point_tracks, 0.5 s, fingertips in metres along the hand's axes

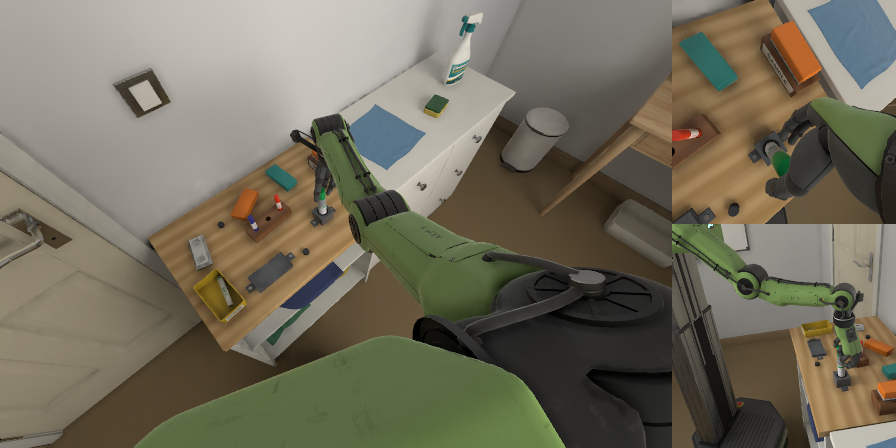R -42 -89 846, -24 86 45, 32 -37 87, 58, tips 14 10 124, 24 83 125, 6 83 125, -10 40 66. Camera 814, 0 -50 -87
0: (330.1, 152.6, 0.792)
1: (315.5, 196.3, 0.812)
2: (325.3, 188.9, 0.880)
3 thumb: (0.014, 0.010, 0.124)
4 index: (0.024, 0.083, 0.125)
5 middle: (0.006, 0.083, 0.125)
6 ring: (-0.010, 0.040, 0.066)

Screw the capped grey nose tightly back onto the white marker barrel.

0: (301.2, 156.6, 0.782)
1: (327.2, 195.0, 0.814)
2: (312.9, 190.8, 0.875)
3 thumb: (0.015, 0.010, 0.124)
4 index: (0.024, 0.084, 0.125)
5 middle: (0.006, 0.084, 0.125)
6 ring: (-0.010, 0.040, 0.065)
